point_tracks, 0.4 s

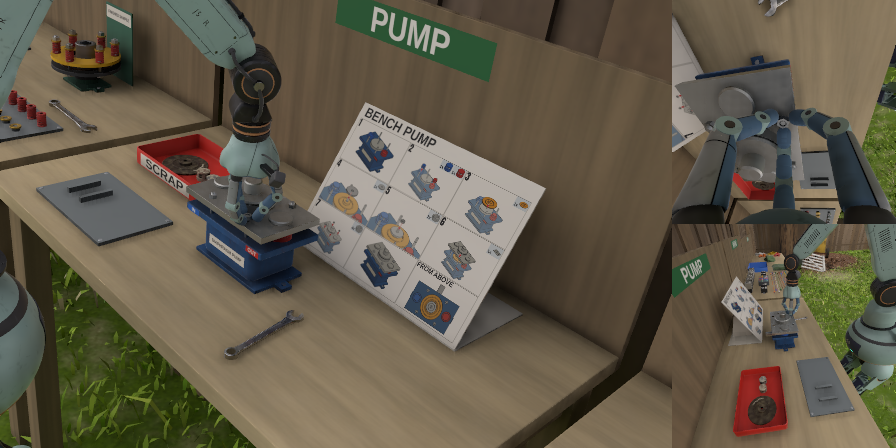R -150 -18 1291, -11 83 55, -99 -6 -11, 15, tips 0 -16 147, 13 8 146, -14 8 146. Base. Camera 758, 12 -87 -48
0: (249.4, 149.5, 1.225)
1: (256.7, 212.8, 1.293)
2: (235.6, 211.5, 1.289)
3: (0.000, -0.016, 0.147)
4: (0.013, 0.008, 0.146)
5: (-0.014, 0.008, 0.146)
base: (0.000, 0.000, 0.000)

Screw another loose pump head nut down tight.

0: (249.3, 149.9, 1.226)
1: (252.1, 213.3, 1.292)
2: (240.4, 211.8, 1.292)
3: (0.000, -0.015, 0.146)
4: (0.010, 0.006, 0.146)
5: (-0.010, 0.006, 0.146)
